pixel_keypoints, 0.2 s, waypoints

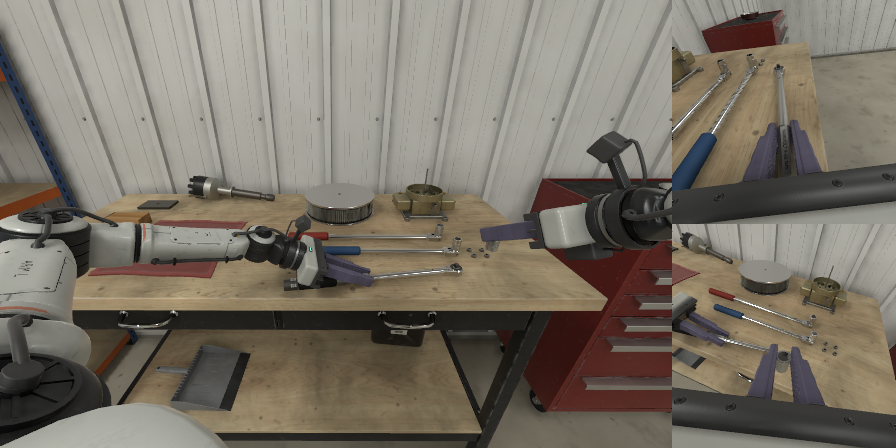R 284 16 489, -23 12 97, 96 -12 24, 20. L 70 125 647, 89 32 32, 15 45 -88, 21. Camera 421, 0 -89 -45

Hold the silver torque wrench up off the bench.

R726501500653513505662511495 L483555499530580514527573485
